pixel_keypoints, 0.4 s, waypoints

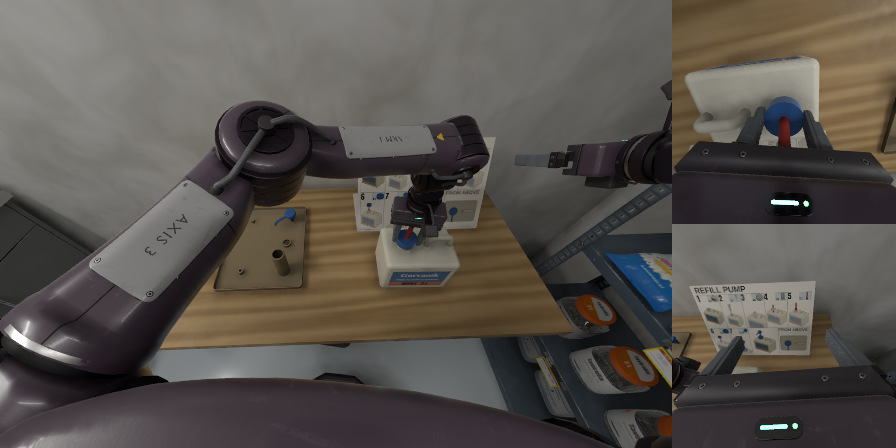R 417 -129 447, -10 -28 96, 99 -10 8, 110. L 182 36 591, 0 63 78, -98 -15 12, 49. Base. Camera 1512, 0 -62 -78

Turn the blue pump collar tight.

R795400501 L583472500558512508581527491 B499499500
